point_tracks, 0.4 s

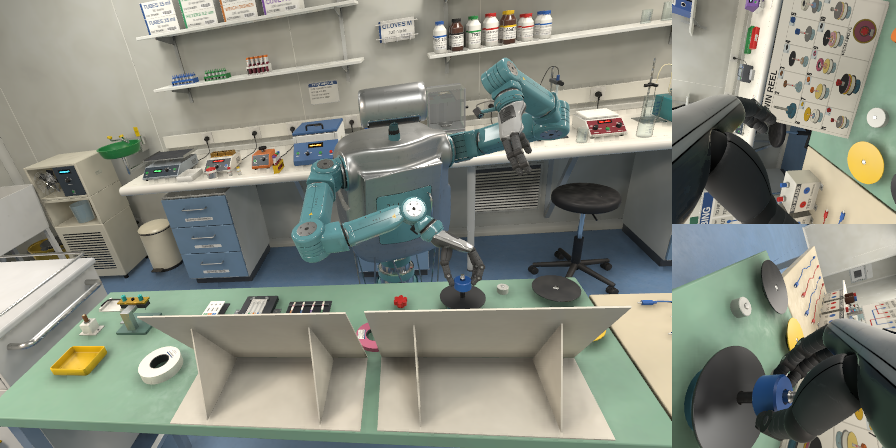R 330 146 1026, 12 99 -3, 97 -12 -22, 37, tips 14 20 125, 21 71 125, 4 73 125. L 448 -146 926, 54 82 17, 46 -46 76, 96, tips 15 26 115, 21 -120 115, 4 -120 117. Base. Camera 715, -14 -89 -44
0: (455.6, 233.4, 1.029)
1: (450.2, 280.1, 1.032)
2: (473.0, 278.1, 1.019)
3: (0.014, 0.020, 0.125)
4: (0.021, 0.071, 0.125)
5: (0.004, 0.073, 0.125)
10: (501.6, 116.7, 0.906)
11: (527.6, 153.1, 0.971)
12: (523.2, 169.8, 0.882)
13: (0.015, 0.026, 0.115)
14: (0.021, -0.120, 0.115)
15: (0.004, -0.120, 0.117)
base: (0.000, 0.000, 0.000)

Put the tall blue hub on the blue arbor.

0: (455.6, 243.3, 1.042)
1: (453.3, 289.2, 1.043)
2: (469.9, 287.8, 1.034)
3: (0.015, 0.023, 0.125)
5: (0.004, 0.071, 0.125)
10: (501.7, 116.7, 0.906)
11: (527.7, 153.1, 0.971)
12: (523.3, 169.8, 0.882)
